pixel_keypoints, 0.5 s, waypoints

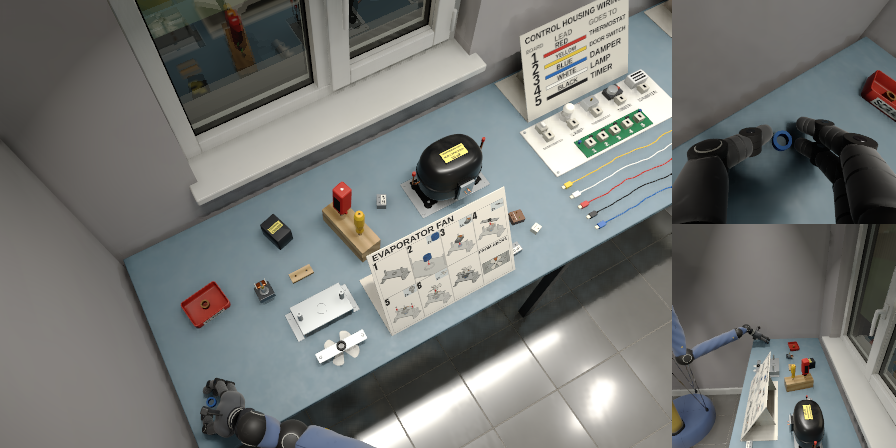R -340 478 1584, -56 1 83, 29 -93 22, 29, tips 0 -27 177, 15 25 178, -15 25 178. Base. Camera 1642, -4 -44 -89

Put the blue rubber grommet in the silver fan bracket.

R392780500372772501376753499t500510499i500493499m500492499 B500500500
